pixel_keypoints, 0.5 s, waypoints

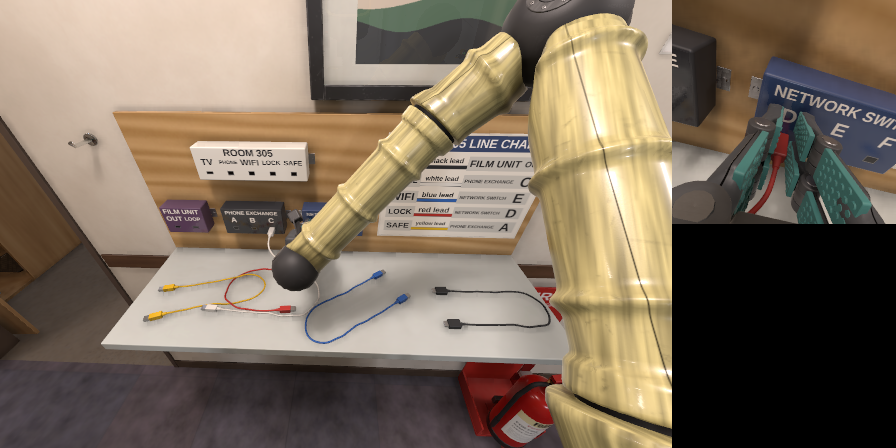R -63 15 707, 5 -28 96, 100 3 -4, 14. Head -7 36. Camera 572, 0 -81 -59

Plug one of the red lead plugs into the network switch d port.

R469531499467506500485508499
